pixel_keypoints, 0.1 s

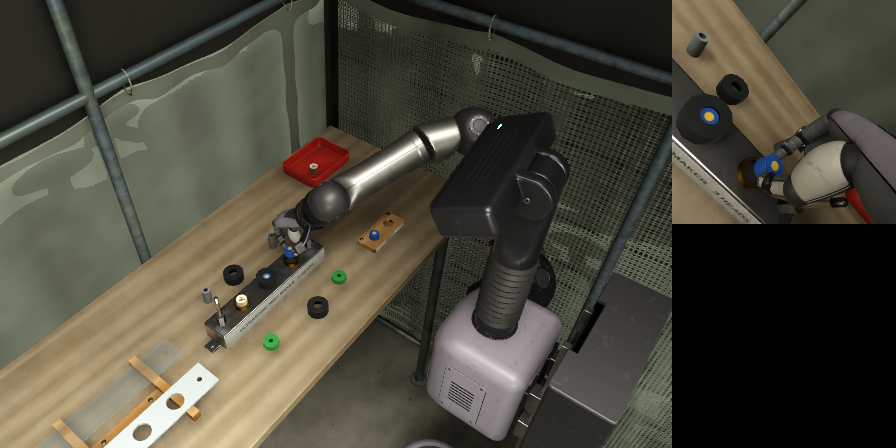R -95 49 1216, 1 71 71, -78 -43 44, 8, tips 13 24 104, 13 53 105, 5 37 53, -8 36 47. Base. Camera 977, -1 -71 -71

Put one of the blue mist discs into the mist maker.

R449472501457539503450531500t501509498i502491497m500500501r500500500 B500500500
